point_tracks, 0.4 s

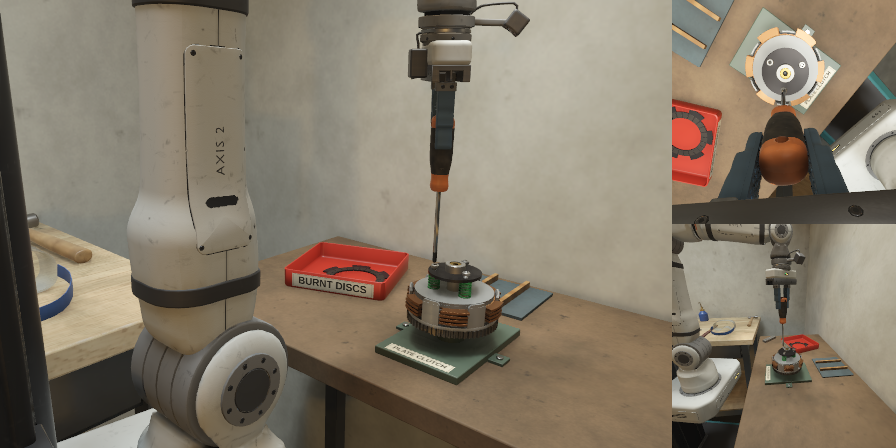R 139 -113 757, 0 96 26, -2 26 -96, 31. Camera 384, 2 -96 -26
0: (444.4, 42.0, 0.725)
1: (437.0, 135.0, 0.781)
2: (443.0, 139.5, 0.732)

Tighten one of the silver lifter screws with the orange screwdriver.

0: (448.0, 41.9, 0.722)
1: (435.3, 136.8, 0.760)
2: (449.5, 138.0, 0.750)
